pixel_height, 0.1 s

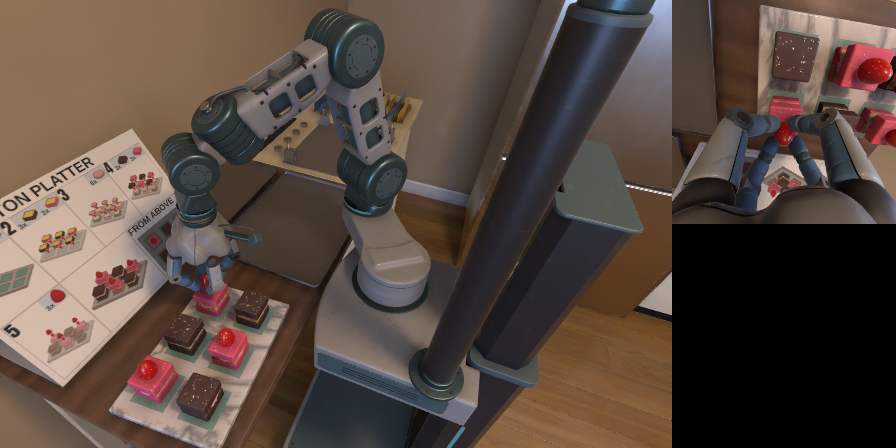R -222 546 454, -10 100 2, -81 -7 -59, 22, tips 0 -20 157, 21 0 157, 0 21 158, -21 0 157. Base. Camera 645, 3 66 75, 100 -5 0

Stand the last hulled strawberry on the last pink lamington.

R207281088500500500485t500501499i498500499m500498499r502500499 B500500500
